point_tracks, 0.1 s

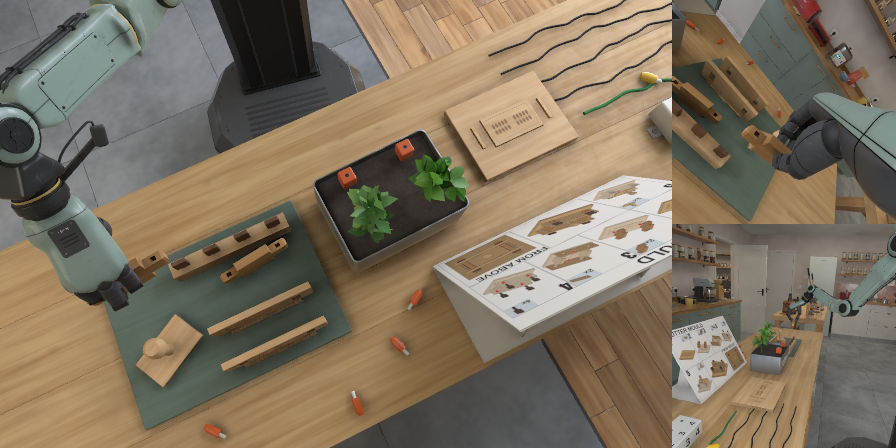R -328 75 734, -11 38 92, 56 79 -26, 12, tips 19 41 149, 28 72 147, 5 72 146, -13 48 80. Camera 904, -4 -28 -96
0: (91.7, 245.8, 0.624)
1: (114.9, 263.9, 0.738)
2: (124.1, 280.8, 0.730)
3: (0.019, 0.041, 0.149)
4: (0.028, 0.072, 0.147)
5: (0.005, 0.072, 0.146)
6: (-0.013, 0.048, 0.080)

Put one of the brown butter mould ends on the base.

0: (98.6, 213.0, 0.604)
1: (123.7, 240.0, 0.717)
2: (130.6, 250.3, 0.712)
3: (0.019, 0.050, 0.146)
4: (0.028, 0.069, 0.146)
5: (0.005, 0.067, 0.144)
6: (-0.014, 0.048, 0.079)
